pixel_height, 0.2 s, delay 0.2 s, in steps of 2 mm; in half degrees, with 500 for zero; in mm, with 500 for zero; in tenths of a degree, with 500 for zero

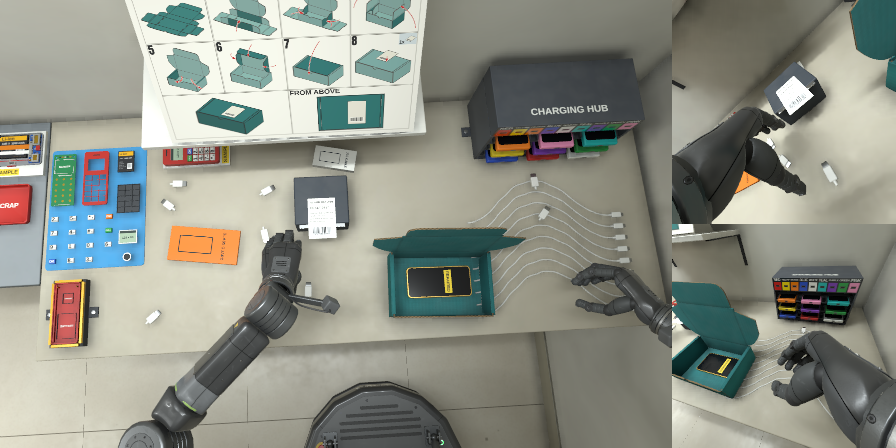R 481 1007 88, -65 76 -1, -1 0 100, 26, tips 15 27 124, 21 67 125, 4 67 125, -13 68 122, -28 70 109. L -90 1079 150, 1 100 2, -5 2 -100, 94, tips 15 9 124, 21 -98 127, 4 -103 126, -13 -103 122, -28 -102 104. Base. Camera 1984, 0 98 22, 100 0 0

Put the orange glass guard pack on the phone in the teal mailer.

R580291488500500500501t500500500i500500500m500501500r500500500l500500500 L242250448501503500501t500500501i500496499m500500500r500500500l500500500 B500500500
